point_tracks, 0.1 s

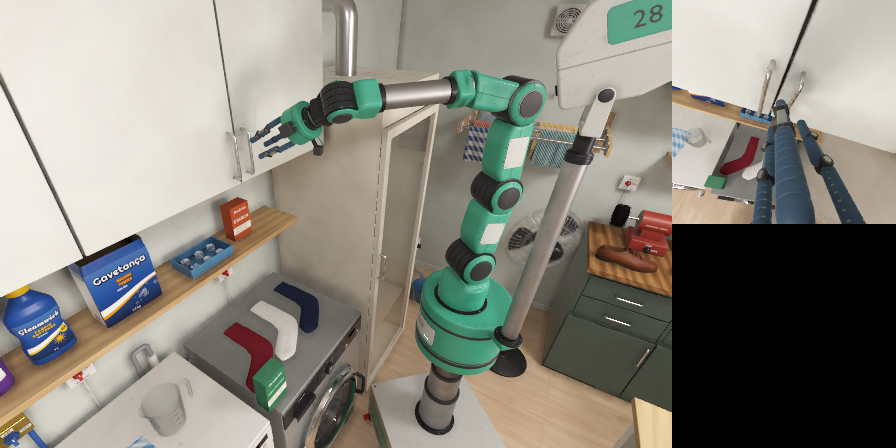R -219 -231 1007, -77 22 61, -15 -98 16, 43. Camera 2085, 0 -85 -52
0: (288.6, 129.4, 0.934)
1: (262.1, 154.9, 1.002)
2: (259.7, 135.1, 1.012)

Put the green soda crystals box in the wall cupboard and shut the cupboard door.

0: (287.2, 130.2, 0.941)
1: (260.8, 155.4, 1.008)
2: (258.5, 135.7, 1.018)
